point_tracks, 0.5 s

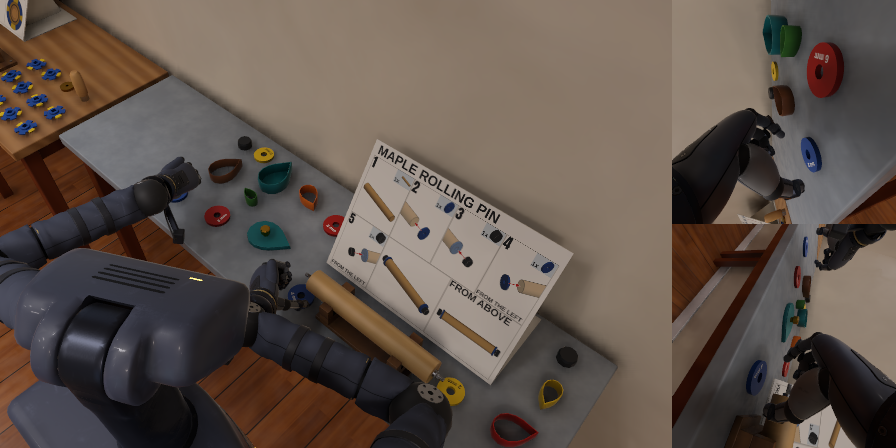R -88 131 1129, 64 11 76, -54 -64 54, 45, tips 15 6 125, 15 88 125, 6 44 74, -10 40 66, -21 39 59. L -378 -93 1319, -49 -1 87, -77 49 -42, 44, tips 15 -6 125, 16 -88 126, 6 -43 74, -10 -40 66, -21 -39 60. Base. Camera 1795, 0 -65 -76
0: (246.6, 286.4, 1.038)
1: (299.7, 299.4, 1.112)
2: (283.8, 276.7, 1.147)
3: (0.015, 0.006, 0.125)
4: (0.015, 0.088, 0.125)
5: (0.006, 0.044, 0.074)
6: (-0.010, 0.040, 0.066)
7: (-0.021, 0.039, 0.059)
10: (188.0, 181.2, 1.214)
11: (162.7, 190.1, 1.305)
12: (186.9, 177.6, 1.333)
13: (0.015, -0.006, 0.125)
14: (0.016, -0.088, 0.126)
15: (0.006, -0.043, 0.074)
16: (-0.010, -0.040, 0.066)
17: (-0.021, -0.039, 0.060)
base: (0.000, 0.000, 0.000)

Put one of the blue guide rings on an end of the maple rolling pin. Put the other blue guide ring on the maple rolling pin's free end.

0: (247.2, 286.6, 1.041)
1: (300.0, 299.8, 1.115)
2: (284.1, 277.2, 1.150)
4: (0.015, 0.088, 0.126)
6: (-0.010, 0.041, 0.066)
10: (188.7, 182.0, 1.217)
11: (163.3, 190.6, 1.308)
12: (187.5, 178.0, 1.335)
17: (-0.021, -0.039, 0.059)
